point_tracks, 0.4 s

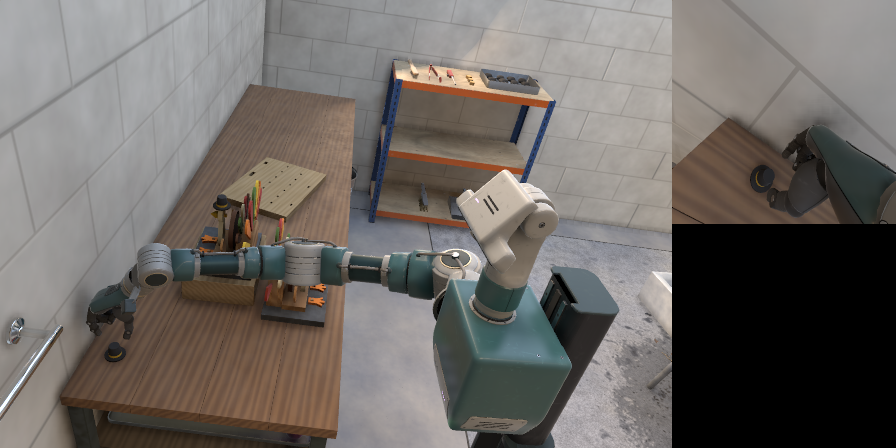R -500 243 1153, -12 83 54, -99 -13 -3, 30, tips 15 15 124, 15 78 126, 6 43 74, -10 40 66, -22 39 60. Base. Camera 960, 13 -83 -54
0: (104.6, 290.8, 1.088)
1: (122.3, 333.0, 1.154)
2: (99.7, 330.2, 1.153)
3: (0.015, 0.015, 0.124)
4: (0.015, 0.078, 0.126)
5: (0.006, 0.043, 0.074)
6: (-0.010, 0.040, 0.066)
7: (-0.022, 0.039, 0.060)
base: (0.000, 0.000, 0.000)

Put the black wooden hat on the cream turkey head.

0: (105.5, 297.5, 1.097)
1: (123.0, 339.0, 1.163)
2: (100.5, 336.2, 1.161)
3: (0.015, 0.015, 0.125)
6: (-0.010, 0.040, 0.065)
7: (-0.021, 0.039, 0.059)
